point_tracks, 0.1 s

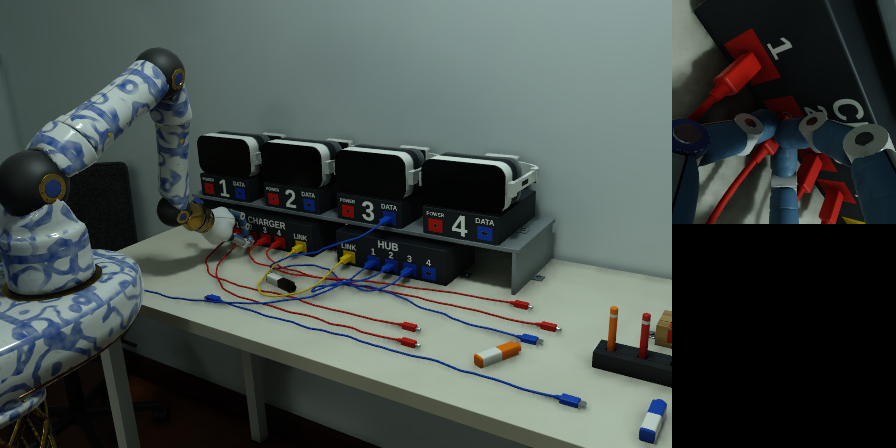R -225 29 1726, 52 24 82, 83 -36 -42, 3, tips 0 -12 145, 2 1 140, -11 6 145. Base. Camera 612, -6 -94 -33
0: (212.8, 223.2, 1.628)
1: (241.3, 236.1, 1.731)
2: (248.3, 232.9, 1.721)
3: (0.000, -0.012, 0.145)
4: (0.002, 0.001, 0.140)
5: (-0.011, 0.006, 0.145)
base: (0.000, 0.000, 0.000)

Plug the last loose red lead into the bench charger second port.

0: (215.9, 223.0, 1.634)
1: (244.4, 235.8, 1.737)
2: (250.9, 232.8, 1.728)
3: (-0.001, 0.004, 0.136)
4: (-0.009, -0.006, 0.132)
5: (0.007, -0.008, 0.132)
